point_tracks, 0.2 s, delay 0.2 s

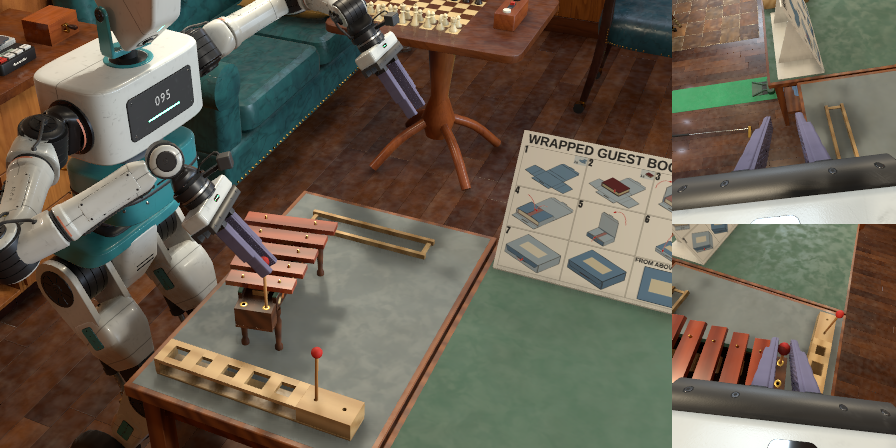R -126 72 1625, 64 70 31, -24 57 -79, 18. L 175 -262 2045, 56 79 22, -42 51 -75, 39. Base. Camera 1196, -1 -82 -57
0: (218.8, 216.0, 1.587)
1: (267.6, 257.1, 1.640)
2: (261.3, 270.0, 1.610)
10: (383.5, 61.4, 2.018)
11: (408.3, 111.6, 2.023)
12: (417.7, 100.7, 2.067)
base: (0.000, 0.000, 0.000)

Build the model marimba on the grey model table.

0: (218.7, 218.4, 1.590)
1: (269.0, 256.7, 1.648)
2: (260.3, 274.5, 1.607)
